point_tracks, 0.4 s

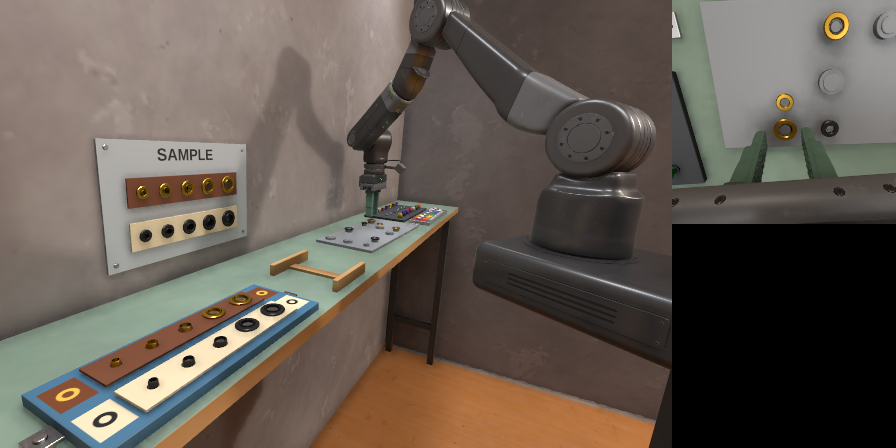R 116 -40 1125, -4 98 21, -46 17 -87, 36. Base. Camera 244, 5 -98 -22
0: (373.4, 173.2, 1.099)
1: (374.1, 209.5, 1.149)
2: (367.7, 211.9, 1.101)
base: (0.000, 0.000, 0.000)

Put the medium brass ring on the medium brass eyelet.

0: (373.3, 174.1, 1.099)
1: (374.0, 210.3, 1.149)
2: (367.6, 212.8, 1.101)
